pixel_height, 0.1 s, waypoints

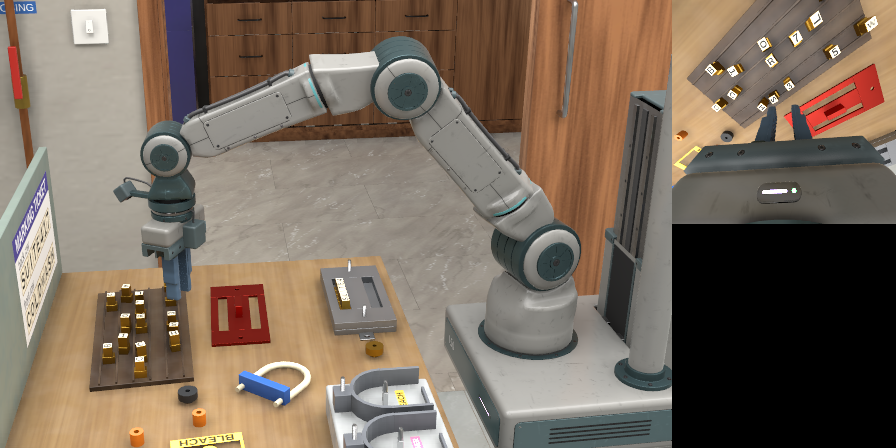R -241 645 1283, 1 100 1, 36 -1 93, 21. Base. Camera 737, 0 39 92, 100 0 0

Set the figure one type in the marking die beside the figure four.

R152293091500483500500 B500500500
